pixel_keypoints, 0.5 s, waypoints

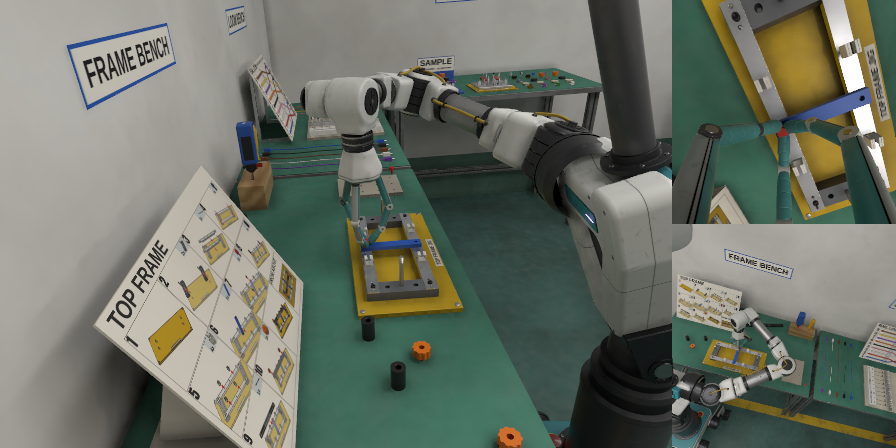R 63 34 947, 11 87 48, 64 31 -70, 4, tips 0 -9 198, 6 3 199, -8 5 199. Base. Camera 510, -7 -89 -46

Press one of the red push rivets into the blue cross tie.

R525447502526523499532527504t500503499i498499499m504497499 B500500500
